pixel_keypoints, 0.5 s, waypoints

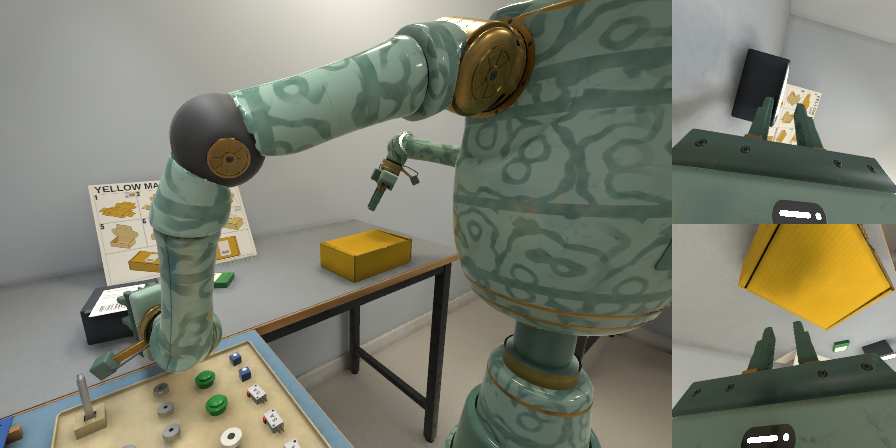R 118 -59 1016, -42 87 24, -3 25 -97, 26. L -378 156 566, -80 -2 59, -11 -98 -19, 30. Base. Camera 374, -1 -97 -25

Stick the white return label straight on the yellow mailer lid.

R552421500 L318643527286605524292641523 B500500500
